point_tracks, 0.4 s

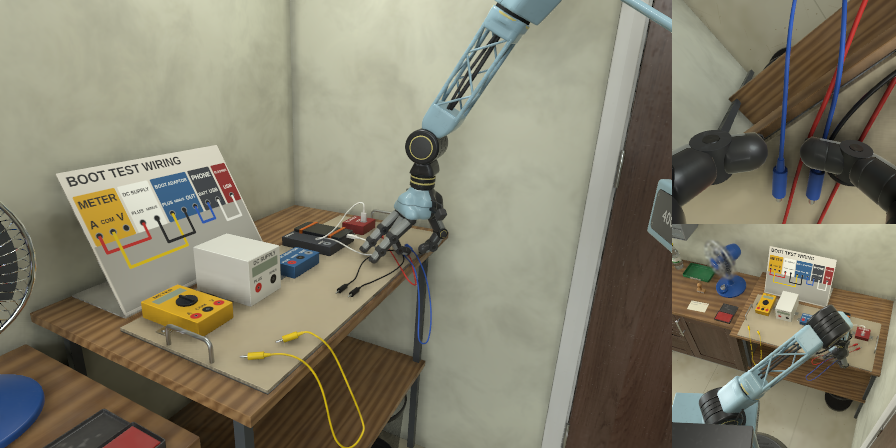R 199 73 1168, -4 93 37, -95 8 -31, 22, tips 0 -24 158, 30 125 156, 0 22 160, -30 125 157. Base. Camera 452, 0 -95 -32
0: (418.5, 207.4, 1.124)
1: (420.7, 250.9, 1.175)
2: (405.9, 252.6, 1.162)
3: (0.000, -0.024, 0.158)
4: (0.030, 0.125, 0.156)
5: (0.000, 0.022, 0.160)
6: (-0.030, 0.125, 0.157)
base: (0.000, 0.000, 0.000)

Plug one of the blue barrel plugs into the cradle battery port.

0: (418.5, 207.6, 1.124)
1: (420.8, 251.1, 1.175)
2: (406.0, 252.8, 1.162)
